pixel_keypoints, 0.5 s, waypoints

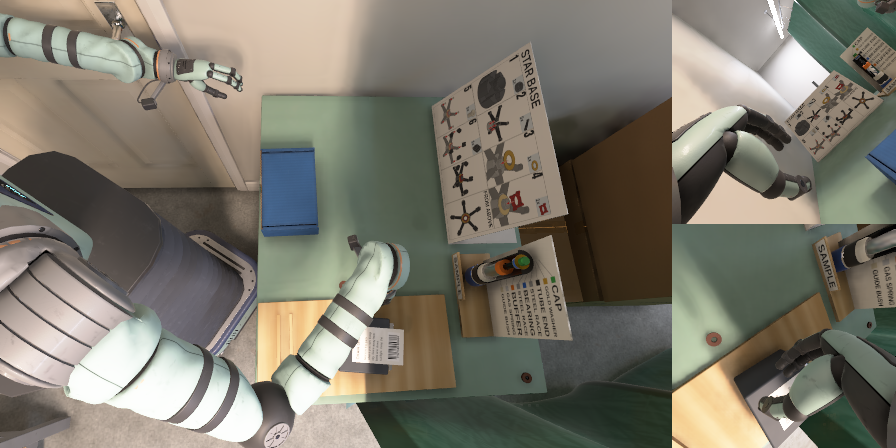R 57 166 776, -54 54 64, 81 13 57, 36, tips 13 15 104, 18 63 105, 4 64 106. L -237 -297 808, 62 23 75, -78 16 60, 43, tips 12 -11 104, 18 -67 106, 4 -67 105. Base. Camera 930, 7 -27 -96

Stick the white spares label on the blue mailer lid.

R626639516571682469586681487t500500500i500500500m500500500 L343255500386307498401293503t500500501i500500500m500500500 B500500500
